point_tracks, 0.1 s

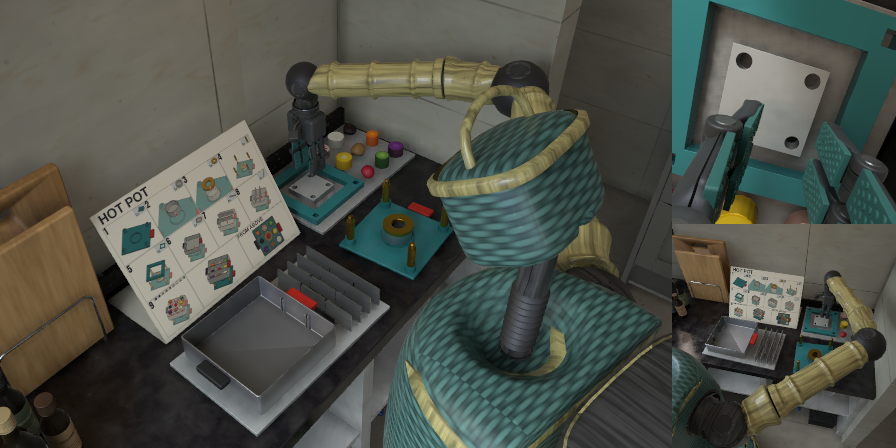R -68 -154 1727, 2 74 67, -78 -40 47, 42. Base. Camera 1121, -1 -74 -67
0: (305.7, 121.0, 1.647)
1: (317.4, 165.9, 1.712)
2: (298.5, 157.0, 1.741)
base: (0.000, 0.000, 0.000)

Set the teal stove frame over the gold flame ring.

0: (291.4, 120.9, 1.665)
1: (303.4, 165.2, 1.731)
2: (284.9, 156.1, 1.760)
